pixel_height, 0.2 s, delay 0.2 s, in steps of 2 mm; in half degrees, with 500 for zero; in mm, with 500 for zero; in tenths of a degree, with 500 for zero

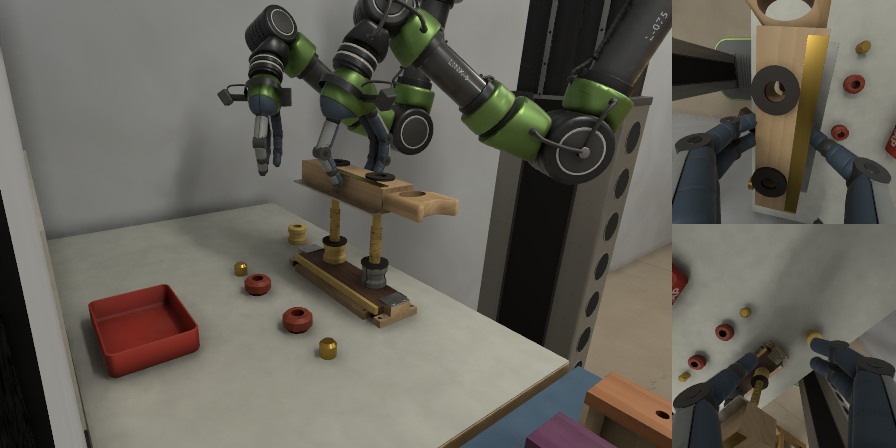R -124 168 805, 0 100 0, 5 0 100, 57, tips 0 -37 145, 12 37 146, -12 36 146. L 32 152 666, 12 99 8, -81 14 -57, 52, tips 0 33 145, 12 -36 146, -12 -36 147. Base. Camera 1203, 1 34 94, 100 -2 0

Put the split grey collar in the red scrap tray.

R286166518500500500499t500500500i500500500m500501501 L372179526500489501485t500473492i500522495m500522495 B500500500
